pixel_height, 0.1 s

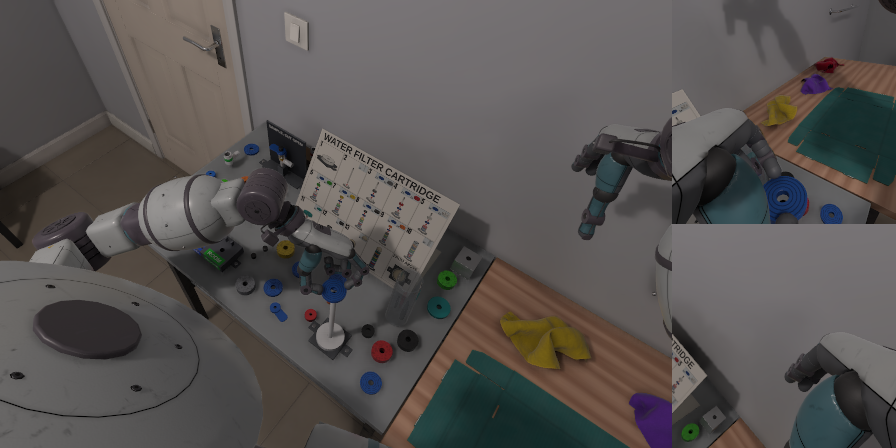R 425 497 437, 0 100 0, 31 0 95, 119, tips 21 -14 152, 30 130 154, 6 130 155. L 31 791 408, 10 88 -46, -98 1 -21, 26, tips 24 -26 133, 25 -90 135, 9 -55 80. Base. Camera 1063, 4 81 59, 100 -4 0

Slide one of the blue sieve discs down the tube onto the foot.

R586193566 L333292261501500499485t500496498i501505498m500500500 B500500500
